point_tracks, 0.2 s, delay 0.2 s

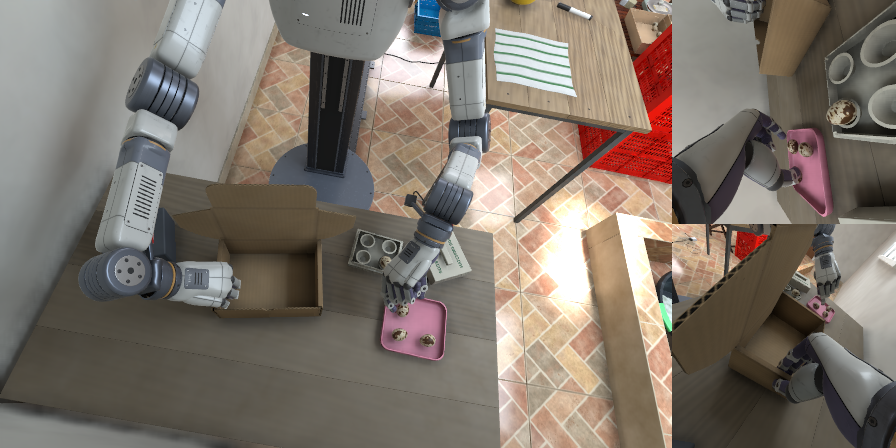R -229 114 715, -10 30 95, 99 -3 11, 4, tips 15 34 125, 21 53 126, 4 53 125, -13 54 120, -27 52 109. L 145 157 744, 20 87 46, 90 -34 26, 33, tips 15 -14 124, 16 -80 125, 7 -44 74, -10 -40 66, -22 -39 59. Base. Camera 1583, 9 -43 -90
0: (204.4, 269.6, 0.601)
1: (212.9, 280.7, 0.713)
2: (225.6, 280.1, 0.716)
3: (0.015, 0.034, 0.125)
4: (0.021, 0.053, 0.126)
5: (0.004, 0.053, 0.125)
6: (-0.013, 0.054, 0.120)
7: (-0.027, 0.052, 0.109)
10: (398.7, 250.9, 0.688)
11: (416.4, 294.1, 0.750)
12: (394.4, 304.4, 0.737)
13: (0.015, -0.014, 0.124)
14: (0.016, -0.080, 0.125)
15: (0.007, -0.044, 0.074)
16: (-0.010, -0.040, 0.066)
17: (-0.022, -0.039, 0.059)
base: (0.000, 0.000, 0.000)

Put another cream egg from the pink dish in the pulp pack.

0: (204.3, 269.7, 0.601)
1: (214.1, 280.7, 0.714)
2: (224.5, 280.2, 0.716)
3: (0.018, 0.057, 0.117)
4: (0.019, 0.039, 0.120)
5: (0.004, 0.048, 0.123)
7: (-0.027, 0.050, 0.108)
10: (396.1, 258.6, 0.711)
11: (411.4, 300.8, 0.772)
12: (394.0, 309.0, 0.761)
13: (0.015, -0.020, 0.124)
14: (0.016, -0.072, 0.125)
16: (-0.010, -0.041, 0.065)
17: (-0.021, -0.039, 0.058)
